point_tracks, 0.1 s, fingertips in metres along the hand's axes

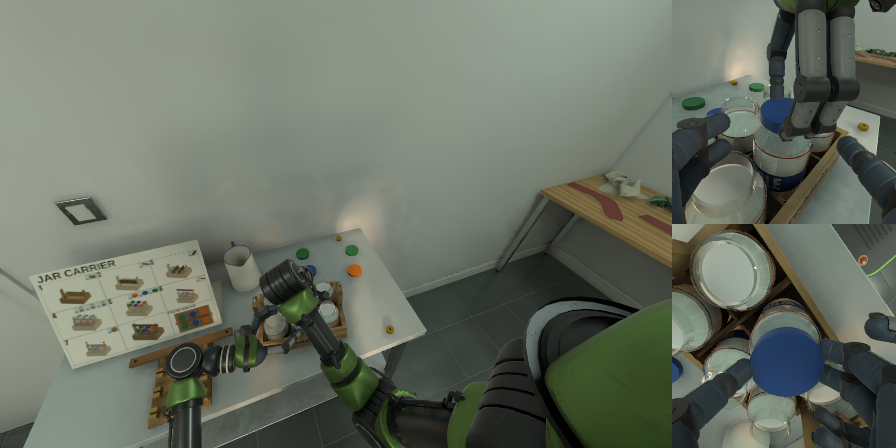R -104 243 718, -7 74 67, -32 62 -72, 48, tips 0 -32 145, 12 34 146, -12 33 146. L -144 273 685, 63 -33 70, 77 42 -48, 85, tips 0 52 146, 12 -51 147, -12 -51 147. Base. Head -20 41. Camera 808, 0 -76 -66
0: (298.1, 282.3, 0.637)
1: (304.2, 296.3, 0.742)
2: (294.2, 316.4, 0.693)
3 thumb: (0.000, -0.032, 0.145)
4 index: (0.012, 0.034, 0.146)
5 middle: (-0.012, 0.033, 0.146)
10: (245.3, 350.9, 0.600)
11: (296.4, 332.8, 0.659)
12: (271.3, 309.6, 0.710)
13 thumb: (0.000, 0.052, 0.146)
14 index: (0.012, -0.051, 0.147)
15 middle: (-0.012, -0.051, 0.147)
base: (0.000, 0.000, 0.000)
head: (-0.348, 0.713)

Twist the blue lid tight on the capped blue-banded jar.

0: (297.3, 274.5, 0.624)
1: (298.1, 292.7, 0.721)
2: (298.8, 309.4, 0.681)
3 thumb: (0.000, 0.001, 0.132)
4 index: (0.012, 0.006, 0.138)
5 middle: (-0.012, 0.004, 0.138)
10: (255.7, 343.3, 0.619)
11: (304.5, 326.6, 0.678)
12: (279.5, 304.4, 0.730)
